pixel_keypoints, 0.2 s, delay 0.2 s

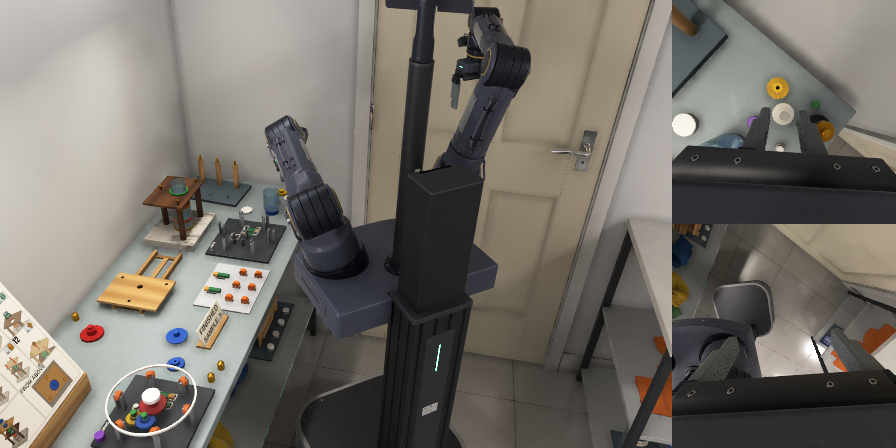R 386 -350 1710, -2 83 56, 90 -23 37, 110. L -173 -170 2168, -17 54 82, 93 -19 32, 32. Base. Camera 1165, 2 -83 -56

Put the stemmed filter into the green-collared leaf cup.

R640253500 L455406505 B500500500
